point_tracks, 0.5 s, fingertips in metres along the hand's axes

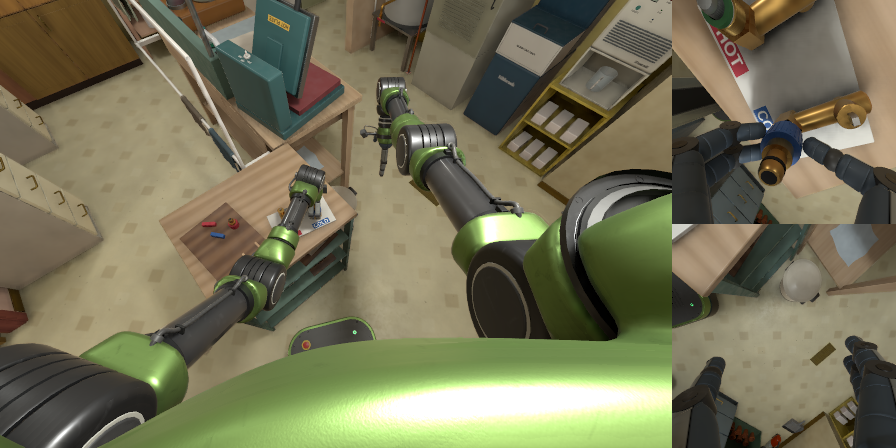R 164 -256 961, -1 35 94, -3 -94 34, 126, tips 0 -75 146, 12 74 147, -12 74 147. L -75 -50 986, -1 62 79, 4 -79 62, 34, tips 0 27 129, 12 -25 131, -12 -24 130. Base. Camera 919, 0 -44 -90
0: (385.2, 132.3, 0.848)
1: (380.8, 171.1, 0.935)
2: (377.4, 137.9, 0.986)
3 thumb: (0.000, -0.075, 0.146)
4 index: (0.012, 0.074, 0.147)
5 middle: (-0.012, 0.074, 0.147)
10: (313.7, 187.0, 0.891)
11: (316.1, 204.5, 1.003)
12: (314.8, 215.3, 0.969)
13 thumb: (0.000, 0.027, 0.129)
14 index: (0.012, -0.025, 0.131)
15 middle: (-0.012, -0.024, 0.130)
base: (0.000, 0.000, 0.000)

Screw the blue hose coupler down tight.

0: (385.2, 132.3, 0.848)
1: (380.8, 171.2, 0.935)
2: (377.4, 137.9, 0.986)
10: (309.4, 188.1, 0.887)
11: (311.9, 205.3, 0.999)
12: (319.2, 214.5, 0.968)
13 thumb: (0.000, 0.028, 0.129)
14 index: (0.012, -0.026, 0.131)
15 middle: (-0.012, -0.026, 0.130)
